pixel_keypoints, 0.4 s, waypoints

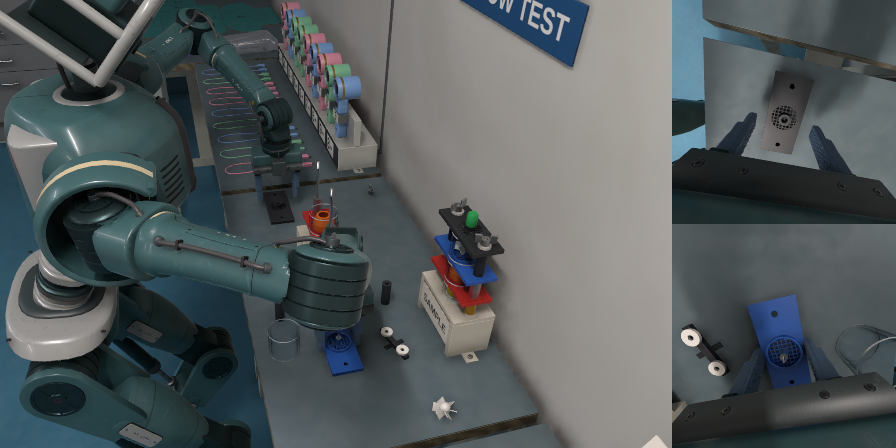R 4 211 1042, -2 84 54, -96 13 -23, 55. L -140 -74 1379, -4 78 62, 97 -12 21, 74. Base. Camera 790, 3 -81 -58

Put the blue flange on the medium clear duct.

R503547468519625470483635471 L440388500 B500500500
